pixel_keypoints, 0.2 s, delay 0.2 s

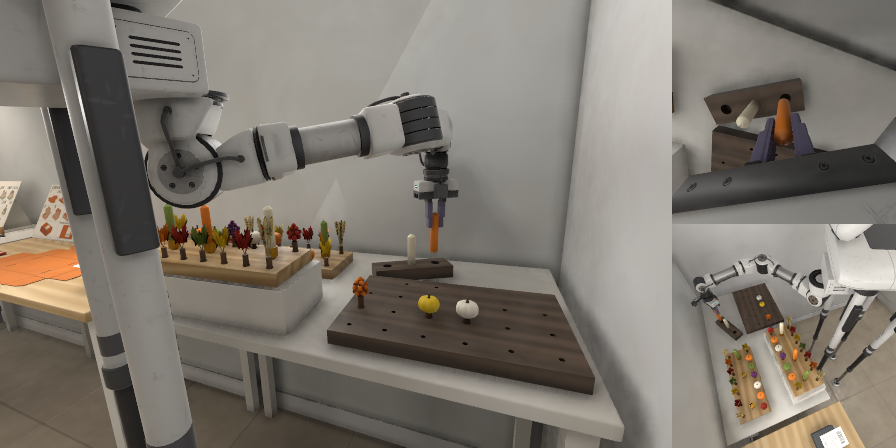R 279 -3 950, 4 97 23, 99 -7 11, 21. Base. Camera 382, -5 -97 -23

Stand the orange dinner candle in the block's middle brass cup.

R571403526566467525577465524
